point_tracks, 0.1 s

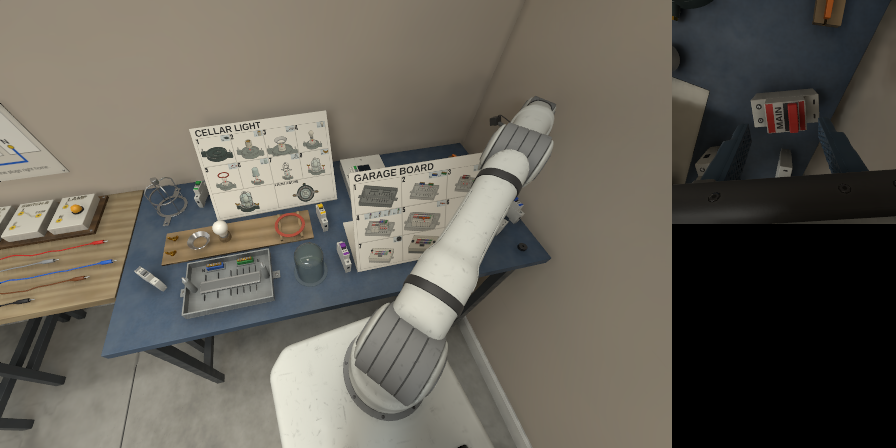R 534 -180 945, -5 55 83, 78 -51 38, 62. Base. Head -19 53. Camera 758, 0 -60 -80
0: (513.1, 141.9, 0.845)
1: (485.6, 175.3, 0.930)
2: (499.3, 164.7, 0.961)
base: (0.000, 0.000, 0.000)
head: (-0.335, 0.922)

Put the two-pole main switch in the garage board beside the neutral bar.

0: (512.2, 143.3, 0.849)
1: (484.9, 176.4, 0.934)
2: (498.5, 165.8, 0.965)
